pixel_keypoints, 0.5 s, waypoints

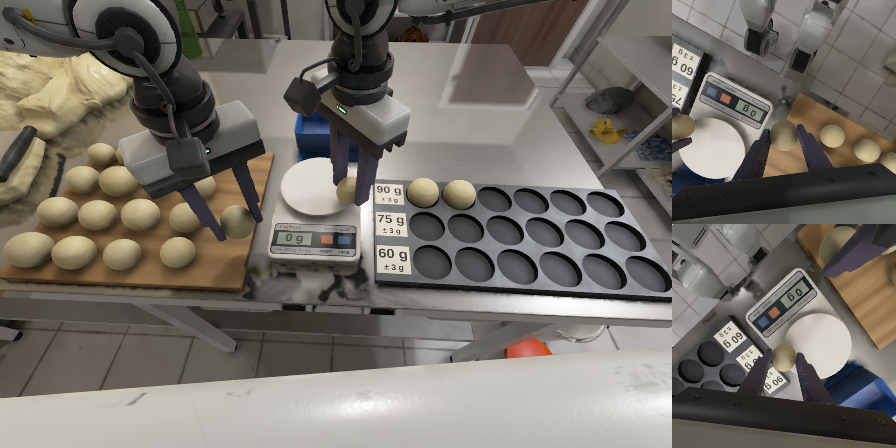R 24 -61 450, -1 55 83, -62 -65 43, 44. L -149 -3 413, 0 56 83, -83 46 -31, 48. Base. Head -4 56. Camera 419, 0 -56 -83

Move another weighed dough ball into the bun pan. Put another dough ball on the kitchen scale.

R599406383591512411560478406 L449348637443452611477428602 B500500500 E500500
